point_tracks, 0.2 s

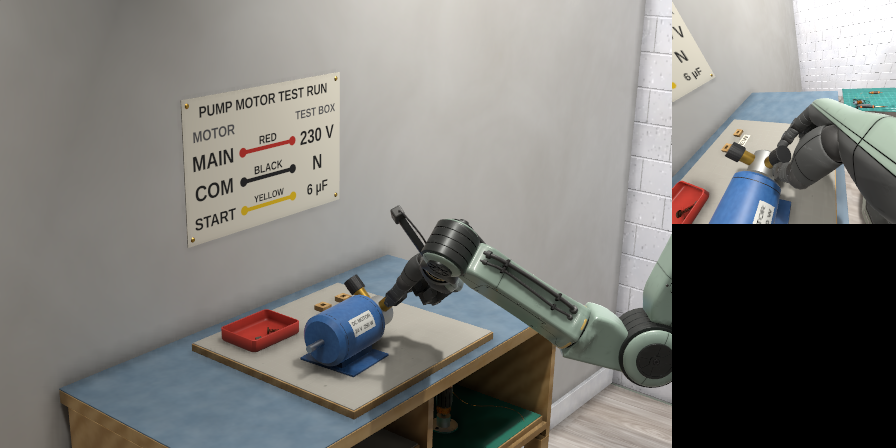R 111 122 1696, -57 54 62, 65 -18 74, 11, tips 16 35 149, 25 76 150, 8 54 84, -14 50 75. Base. Camera 751, 0 -95 -30
0: (442.5, 257.4, 1.621)
1: (393.4, 295.4, 1.684)
2: (404.0, 291.3, 1.707)
3: (0.016, 0.035, 0.149)
4: (0.025, 0.076, 0.150)
5: (0.008, 0.054, 0.084)
6: (-0.014, 0.050, 0.075)
base: (0.000, 0.000, 0.000)

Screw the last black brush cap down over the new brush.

0: (442.7, 256.8, 1.620)
1: (395.3, 294.0, 1.687)
2: (402.2, 291.3, 1.702)
3: (0.022, 0.042, 0.146)
4: (0.022, 0.069, 0.147)
